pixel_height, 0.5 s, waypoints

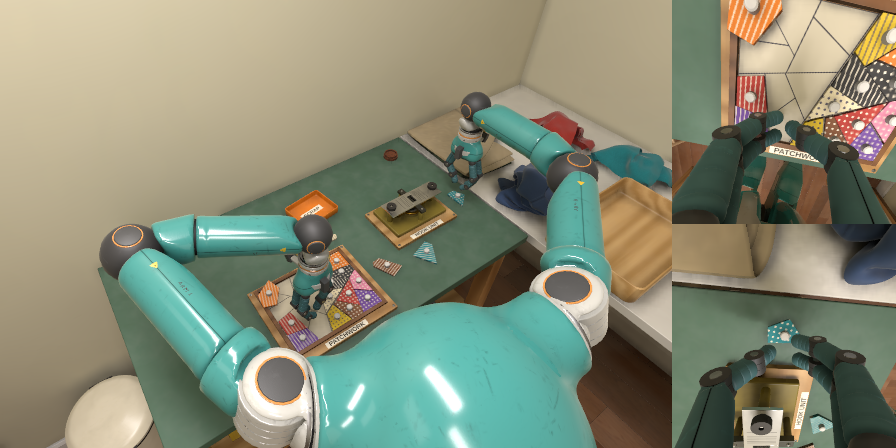R 347 818 926, 3 100 -4, 67 -5 -74, 16, tips 0 -17 145, 12 16 146, -12 16 147. L -56 818 512, -4 100 -3, 74 5 67, 2, tips 0 10 145, 12 -9 147, -12 -9 147. Base. Camera 882, -1 73 68, 100 1 0

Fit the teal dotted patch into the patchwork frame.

R459181061500500500501t500499500i500501501m500500500 L319314046499493500502t500501501i500499500m500500500 B500500500
